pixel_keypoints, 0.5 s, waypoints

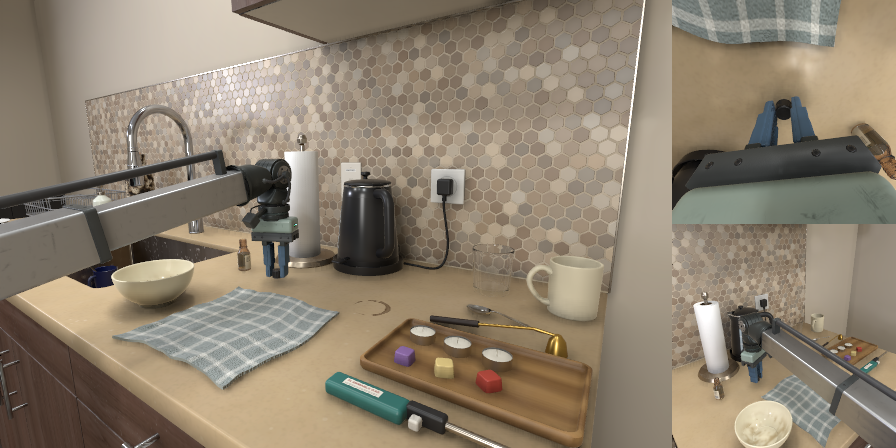R -134 106 866, 2 98 18, -97 -2 22, 23. Camera 291, -2 -98 -19

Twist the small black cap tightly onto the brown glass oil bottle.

R429434502436512511428512493
